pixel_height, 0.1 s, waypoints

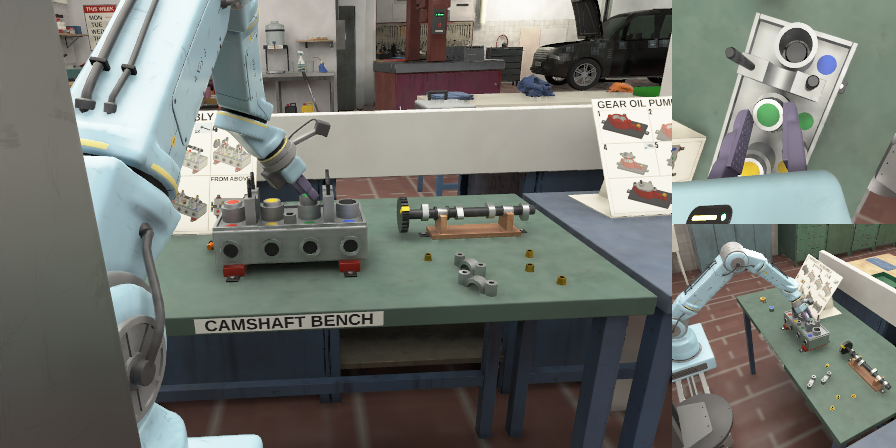R -53 256 880, 52 79 33, 54 0 -84, 32. Base. Camera 395, -1 34 94, 100 2 0

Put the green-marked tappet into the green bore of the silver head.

R310194135500499500490 B500500500
